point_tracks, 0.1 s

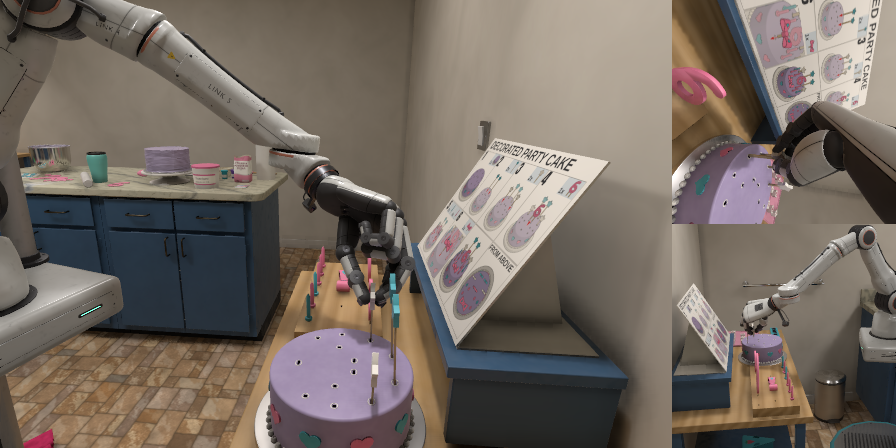R 58 106 599, 0 91 -42, 100 -3 -6, 4, tips 21 52 176, 34 77 178, 8 78 177, -14 58 87, -30 57 79. Camera 1306, 2 -96 -28
0: (369.9, 221.4, 0.649)
1: (364.8, 291.6, 0.600)
2: (380.2, 291.4, 0.598)
3: (0.021, 0.052, 0.176)
4: (0.034, 0.077, 0.178)
5: (0.008, 0.078, 0.177)
6: (-0.014, 0.058, 0.087)
7: (-0.030, 0.057, 0.079)

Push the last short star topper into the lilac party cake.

0: (369.7, 222.0, 0.649)
1: (365.7, 292.2, 0.600)
2: (378.7, 292.1, 0.598)
3: (0.023, 0.056, 0.175)
4: (0.034, 0.075, 0.178)
5: (0.008, 0.076, 0.177)
6: (-0.014, 0.058, 0.088)
